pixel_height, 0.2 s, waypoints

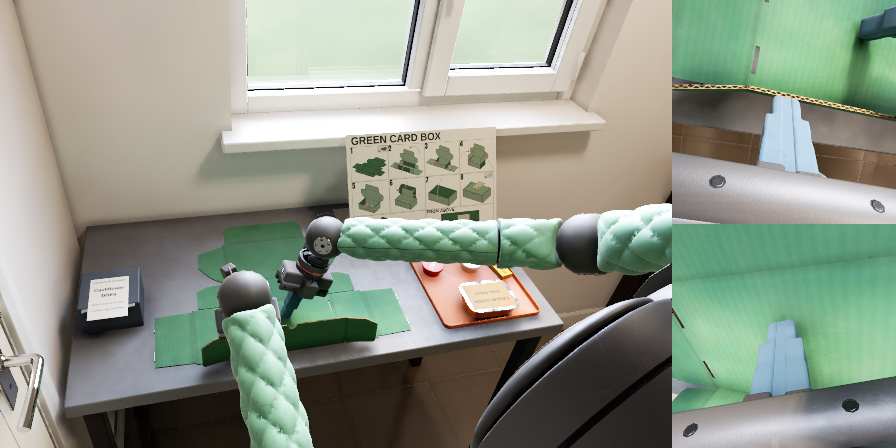R -29 910 829, -35 92 -16, 89 38 24, 0. L -93 842 703, -1 91 41, 96 -10 25, 0. Base. Camera 926, 5 62 78, 100 -9 0

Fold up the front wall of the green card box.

R286314008499500499501 L237352074491501504500 B500500500
